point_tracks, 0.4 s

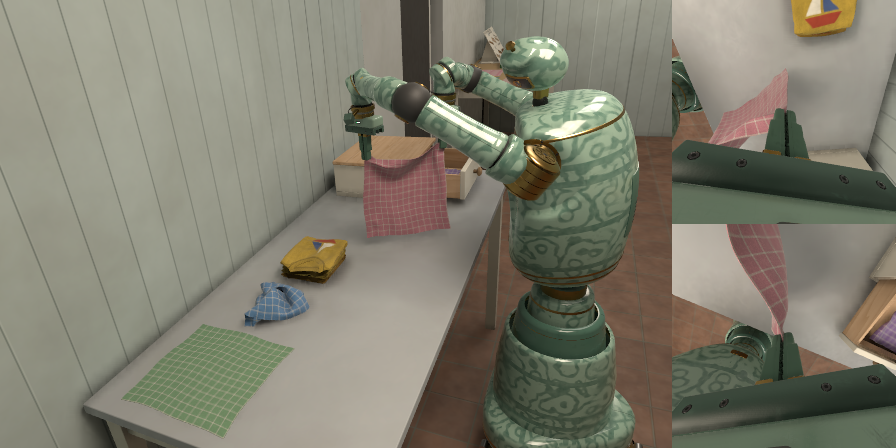R 325 -246 1538, 5 91 42, -21 -40 89, 2. L 91 -205 1504, 10 90 42, -72 -23 66, 2. Base. Camera 1558, -9 -90 -43
0: (442.8, 103.3, 1.488)
1: (442.6, 143.7, 1.528)
2: (439.8, 141.8, 1.548)
10: (362.3, 114.8, 1.454)
11: (362.5, 154.1, 1.511)
12: (368.0, 155.1, 1.497)
base: (0.000, 0.000, 0.000)

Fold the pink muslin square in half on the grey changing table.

0: (439.6, 112.3, 1.513)
1: (441.0, 151.5, 1.556)
2: (438.4, 149.7, 1.573)
10: (360.7, 124.5, 1.479)
11: (360.4, 162.5, 1.538)
12: (366.5, 163.8, 1.522)
